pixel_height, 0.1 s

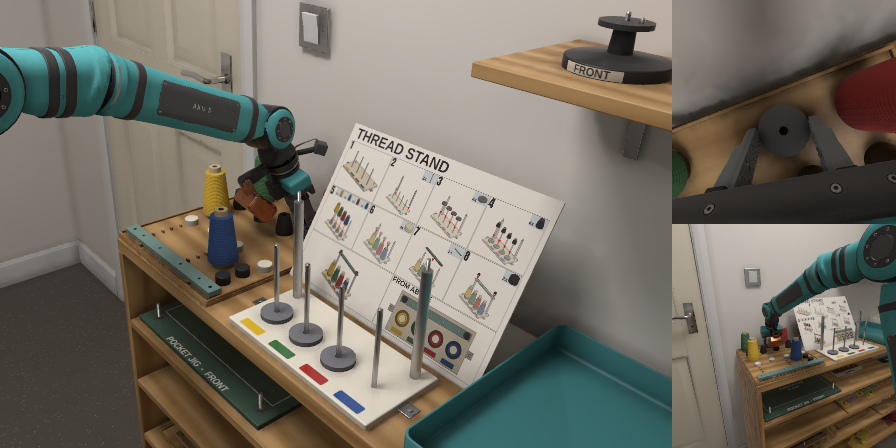R -43 624 1253, 31 93 21, 56 0 -83, 53. Camera 648, 2 46 89, 100 -4 0

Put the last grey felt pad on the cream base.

R302212030500502500495
